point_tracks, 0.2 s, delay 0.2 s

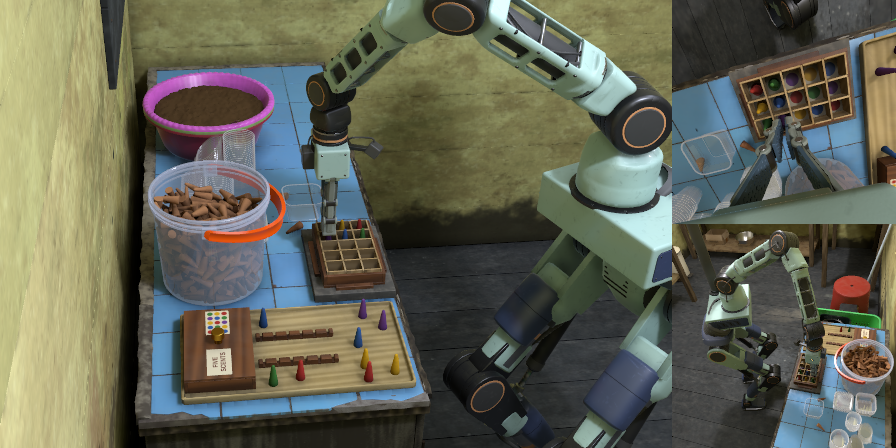R -14 -1 1898, -2 84 54, 14 54 -83, 7. Base. Camera 1109, 3 -84 -54
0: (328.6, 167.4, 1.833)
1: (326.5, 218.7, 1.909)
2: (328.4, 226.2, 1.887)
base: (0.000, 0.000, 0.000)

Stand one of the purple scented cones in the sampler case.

0: (329.0, 170.4, 1.836)
1: (325.9, 219.6, 1.918)
2: (328.8, 230.9, 1.885)
